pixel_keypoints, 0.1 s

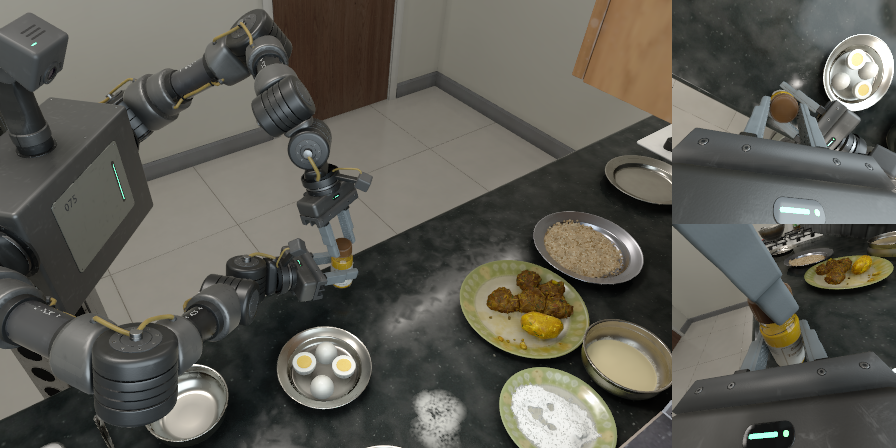R 18 82 1053, 86 -9 50, 45 60 -66, 41. L 10 37 1011, 26 84 47, -62 52 -58, 38. Camera 846, 1 -74 -67

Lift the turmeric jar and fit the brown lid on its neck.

R454572500502547497514572503 L487446500493542497516514503
